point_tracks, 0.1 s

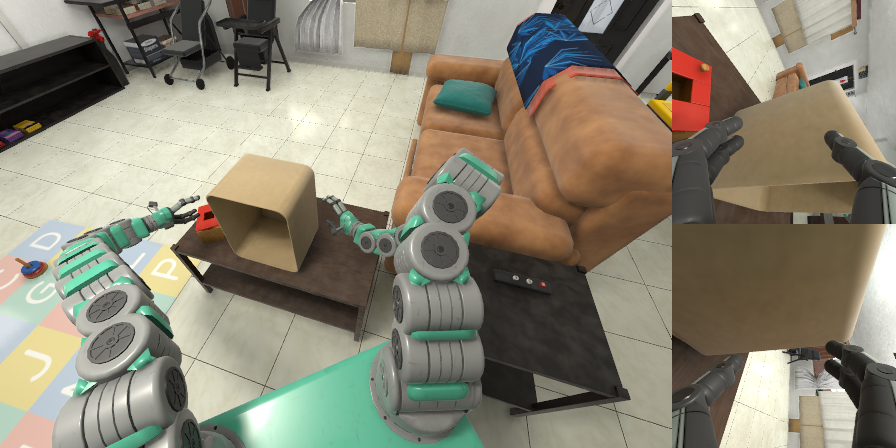R -30 -50 1022, -66 -44 60, -3 -79 -61, 90, tips 0 -54 145, 12 53 147, -12 53 147. L -551 -69 1025, 63 -42 66, 45 -50 -74, 89, tips 0 54 146, 12 -53 147, -12 -53 147. Camera 1027, 0 -64 -76
0: (348.6, 223.8, 0.949)
1: (327.9, 221.3, 1.055)
2: (326.6, 198.1, 0.988)
3: (0.000, -0.054, 0.145)
4: (0.012, 0.053, 0.147)
5: (-0.012, 0.053, 0.147)
10: (161.6, 218.0, 0.946)
11: (194.8, 197.5, 0.984)
12: (193.5, 212.8, 1.065)
13: (0.000, 0.054, 0.146)
14: (0.012, -0.053, 0.147)
15: (-0.012, -0.053, 0.147)

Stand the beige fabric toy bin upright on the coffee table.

0: (344.8, 228.5, 0.963)
1: (323.3, 222.9, 1.063)
2: (321.7, 202.3, 0.984)
10: (173.8, 215.5, 0.979)
11: (202.3, 192.1, 1.015)
12: (203.7, 209.7, 1.097)
